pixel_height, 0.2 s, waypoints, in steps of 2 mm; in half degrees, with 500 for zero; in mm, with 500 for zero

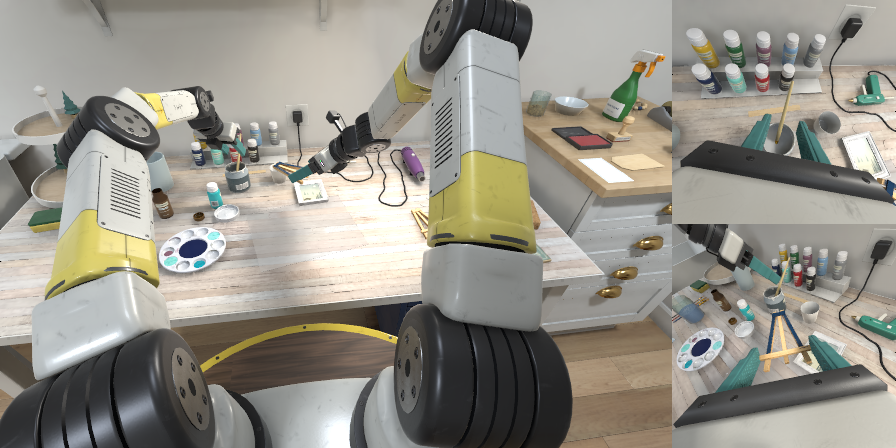R -90 504 825, -66 62 41, 53 0 85, 83. L -319 519 964, 11 79 60, 98 0 -19, 45. Camera 1411, 0 65 76, 100 0 0

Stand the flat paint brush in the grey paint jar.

R303169453500500500490 L229145457500500500500
